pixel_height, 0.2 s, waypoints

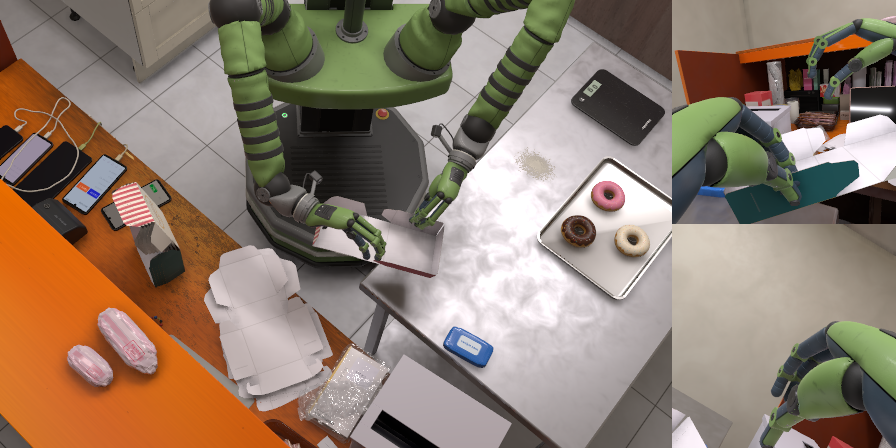R 175 1522 755, 67 60 -44, 50 -80 -33, 34, tips 15 17 147, 23 65 144, 6 66 143. L 292 1614 894, -53 76 -38, 1 45 89, 0, tips 15 -36 146, 23 -49 144, 6 -48 144. Camera 1765, 6 88 47, 100 -7 0

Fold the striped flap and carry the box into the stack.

R368241253485482510501t500500500i500500500m500499500 L415214158501526506500t501488499i498507497m500506497
